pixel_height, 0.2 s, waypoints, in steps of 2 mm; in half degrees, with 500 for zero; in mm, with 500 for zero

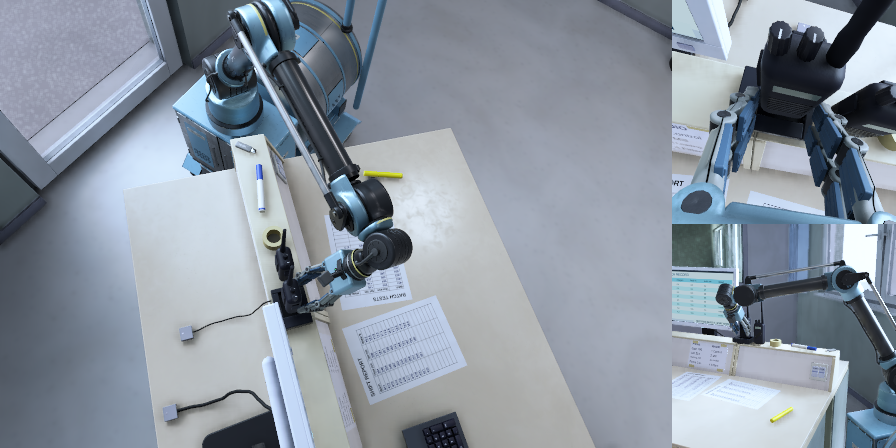R 56 1030 272, -59 79 -17, -28 0 96, 55. Camera 1983, 11 91 40, 99 -12 0

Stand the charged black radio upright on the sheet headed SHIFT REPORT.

R306290488500500501490
